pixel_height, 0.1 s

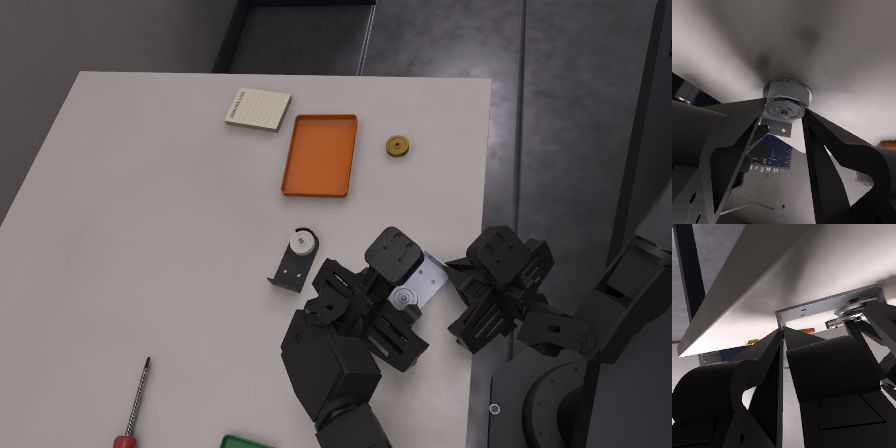R 39 614 226, -60 52 61, -71 -1 -70, 2. L -25 614 188, 42 81 42, -70 -1 72, 35. Camera 640, -16 88 44, 98 18 0

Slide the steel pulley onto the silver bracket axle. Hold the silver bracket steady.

R448267026500500500498 L402299022500500500490
